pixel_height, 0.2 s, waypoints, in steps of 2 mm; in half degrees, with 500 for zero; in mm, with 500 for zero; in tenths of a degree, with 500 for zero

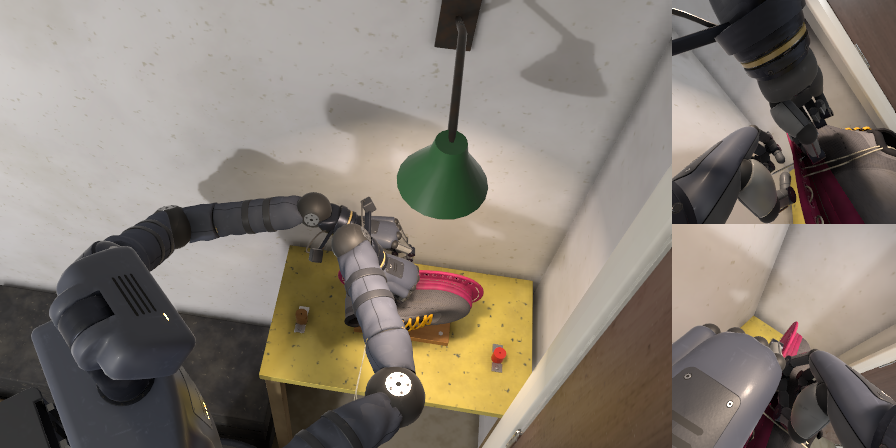R 140 1281 693, -3 99 11, 98 5 -17, 0, tips 19 39 106, 24 50 108, 7 44 68, -10 41 60, -22 40 55. L 153 1275 745, 53 84 -15, -82 55 18, 5, tips 17 -32 106, 18 -62 108, 7 -43 72, -10 -41 62, -22 -40 56. Base. Camera 1487, 1 83 55, 100 -1 0

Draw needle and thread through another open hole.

R394285103t499504498i496497498m500500499r500500499l500500500 L399262106500500500501t500500500i500500500m500499502r500500502l500500502 B500500500
